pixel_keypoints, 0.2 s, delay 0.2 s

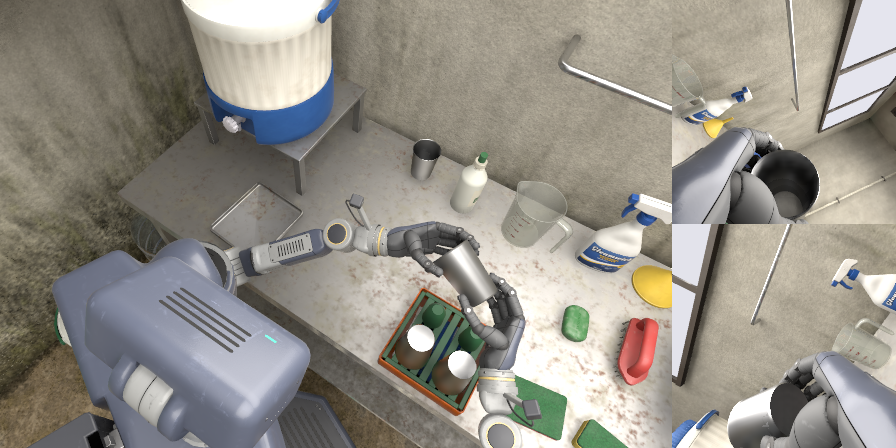R 254 119 773, -54 -82 17, 83 -48 30, 53, tips 15 13 124, 21 81 125, 4 81 125, -12 74 122, -27 76 109. L 214 63 786, 53 49 -69, -83 47 -30, 71, tips 15 -5 124, 22 -92 125, 4 -92 125, -13 -87 121, -27 -87 109. Base. Camera 1009, 1 -52 -85

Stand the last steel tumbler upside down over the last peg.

R698679482633619512654587502t502532493i499481497m501488498r500500500l500500500 L557459545579528558620483578t500517499i499486499m500485500r501484500l500485494 B500500500
